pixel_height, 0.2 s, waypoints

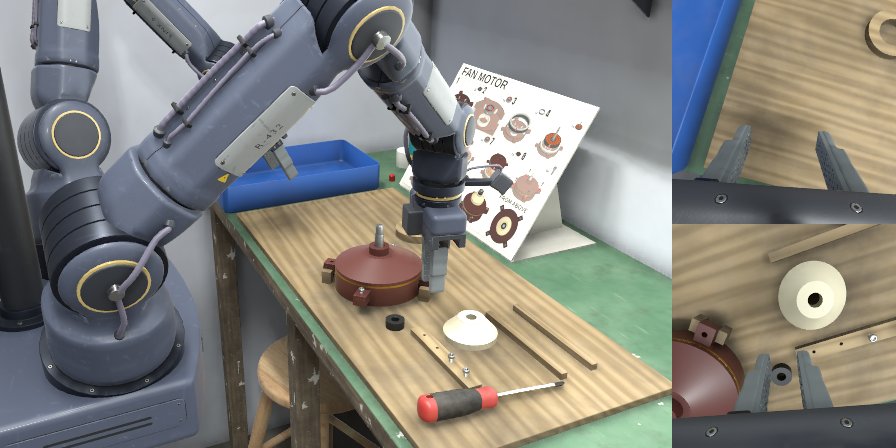R 136 477 879, 0 100 1, 18 1 -98, 24. L -104 434 1237, 40 88 26, 55 0 -84, 59. Base. Camera 568, 0 41 91, 100 0 0

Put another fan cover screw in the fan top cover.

R443303078500526500500 L280166135 B500500500
